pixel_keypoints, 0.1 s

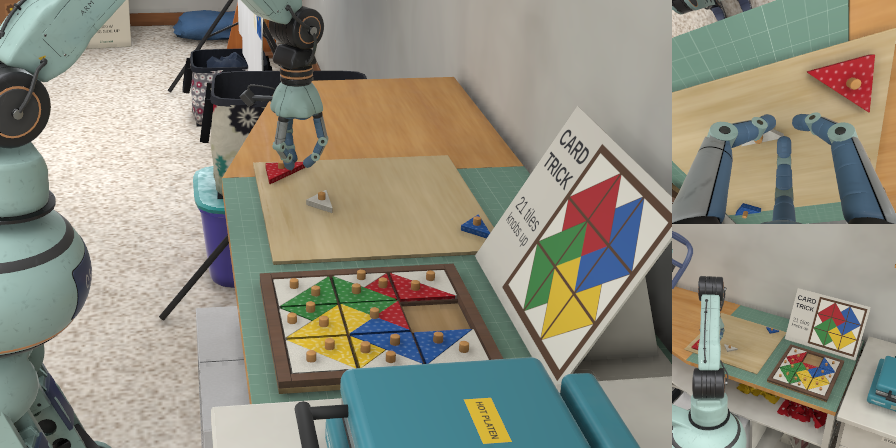R -73 -120 2073, -1 91 41, 60 -32 73, 23, tips 0 -19 146, 17 10 147, -17 10 147. Base. Camera 842, 2 -91 -42

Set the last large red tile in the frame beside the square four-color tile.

R452297524444392523460381524t500500500i500500500m500500500
